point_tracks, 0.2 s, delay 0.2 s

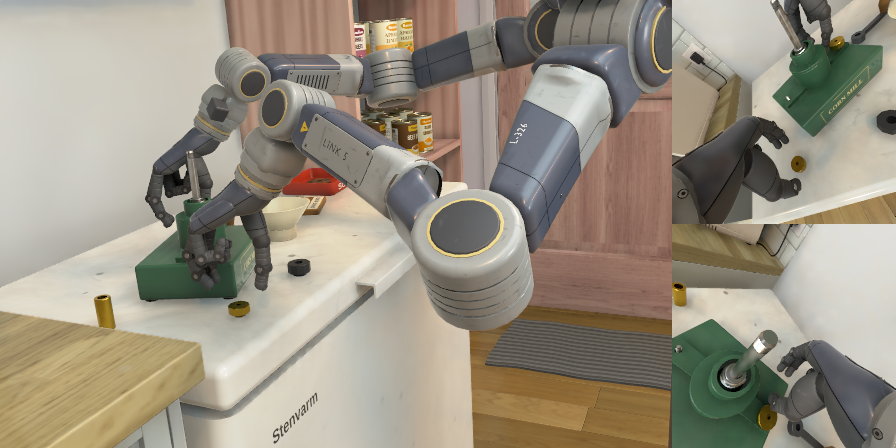R -236 -13 1136, 8 96 27, -100 8 1, 34, tips 18 24 124, 24 73 126, 6 73 125, -10 40 66, -21 39 59. L -128 68 920, 8 96 27, 94 2 -35, 55, tips 15 -12 125, 23 -82 125, 6 -82 125, -10 -40 66, -21 -39 60. Base. Camera 1208, -8 -96 -27
0: (173.1, 138.7, 1.103)
1: (201.4, 213.1, 1.135)
2: (166.8, 216.0, 1.136)
3: (0.018, 0.024, 0.124)
4: (0.024, 0.073, 0.126)
5: (0.006, 0.073, 0.125)
6: (-0.010, 0.040, 0.066)
7: (-0.021, 0.039, 0.059)
10: (222.5, 185.0, 0.887)
11: (260.6, 278.4, 0.907)
12: (208.2, 275.6, 0.933)
13: (0.015, -0.012, 0.125)
14: (0.023, -0.082, 0.125)
15: (0.006, -0.082, 0.125)
16: (-0.010, -0.040, 0.066)
17: (-0.021, -0.039, 0.060)
base: (0.000, 0.000, 0.000)

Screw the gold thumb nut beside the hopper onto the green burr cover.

0: (198.7, 137.2, 1.110)
1: (227.5, 211.1, 1.142)
2: (190.3, 214.2, 1.143)
3: (0.013, 0.019, 0.125)
5: (0.006, 0.074, 0.125)
10: (223.1, 184.4, 0.889)
11: (261.4, 277.7, 0.908)
12: (208.5, 274.9, 0.935)
base: (0.000, 0.000, -0.001)
